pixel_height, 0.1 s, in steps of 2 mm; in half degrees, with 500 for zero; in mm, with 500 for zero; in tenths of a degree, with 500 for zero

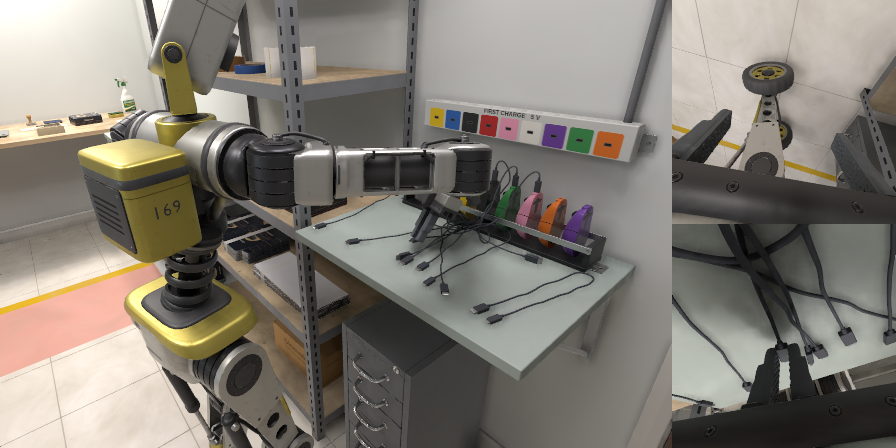R 187 450 864, -45 88 -17, 35 0 -94, 12. L -459 885 1010, 9 92 -38, 80 16 58, 110. Base. Camera 1408, -1 43 90, 100 3 0

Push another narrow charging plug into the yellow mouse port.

R427215500518496477488 L203338262 B500500500
